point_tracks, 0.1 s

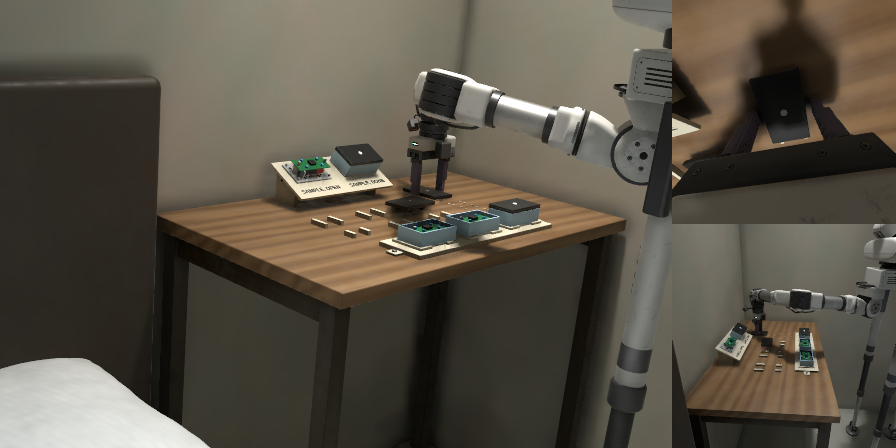R 211 -83 2103, -7 96 26, 75 -12 65, 72. Base. Camera 480, 9 -96 -27
0: (431.9, 135.5, 2.072)
1: (412.9, 188.9, 2.073)
2: (440.3, 185.2, 2.133)
base: (0.000, 0.000, 0.000)

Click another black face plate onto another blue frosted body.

0: (431.9, 135.4, 2.072)
1: (419.0, 188.0, 2.086)
2: (434.4, 185.9, 2.120)
